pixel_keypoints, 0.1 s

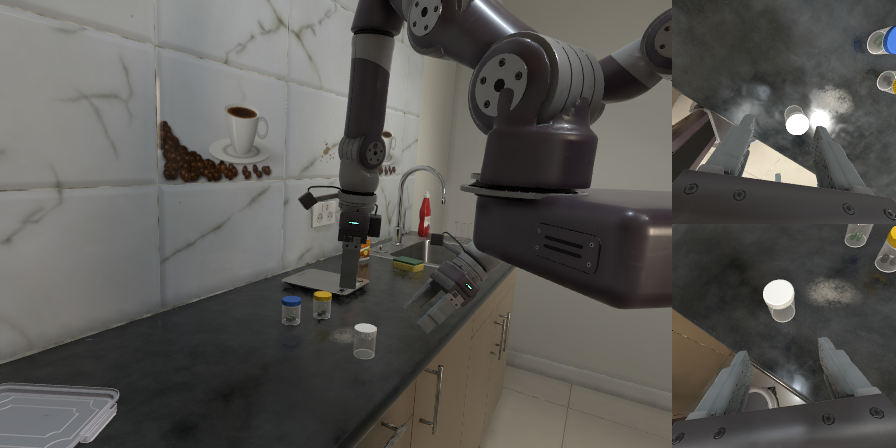R 163 183 836, -72 69 1, -15 -17 97, 72. L 24 92 769, -9 97 23, 9 -22 97, 62. Camera 387, 5 -99 -16

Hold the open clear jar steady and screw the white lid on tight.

R623574502589650502573623501 L519479501514564501511587501
